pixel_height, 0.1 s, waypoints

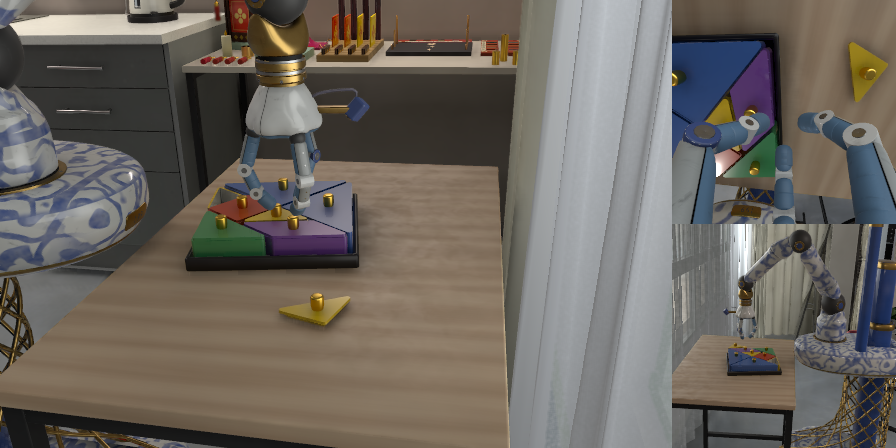R -71 304 790, -1 100 1, -54 0 -84, 31, tips 0 -24 146, 20 12 146, -21 12 146. Base. Camera 409, -1 40 92, 100 3 0

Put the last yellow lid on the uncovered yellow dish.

R306231095500503500501t500500500i500500500m499500500 B500500500
